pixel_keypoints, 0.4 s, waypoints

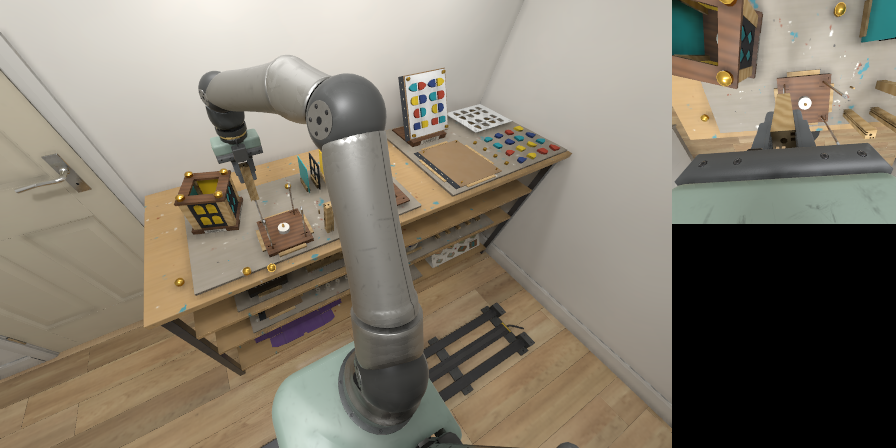R -247 -132 695, -1 65 76, 90 -33 29, 23. Base. Camera 674, 0 -65 -76

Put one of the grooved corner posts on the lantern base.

R406406586412458578423454573
